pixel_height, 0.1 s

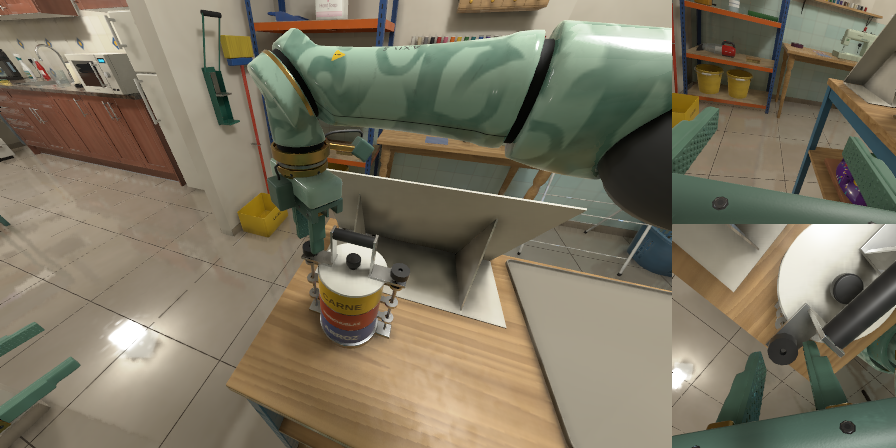R -42 241 270, 0 100 0, 59 0 -81, 34. L -451 370 153, 44 7 90, 90 2 -44, 110. Base. Head 18 38. Camera 445, 0 62 78, 100 0 0

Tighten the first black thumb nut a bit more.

R308216245500500500503 L045348076 B500500500
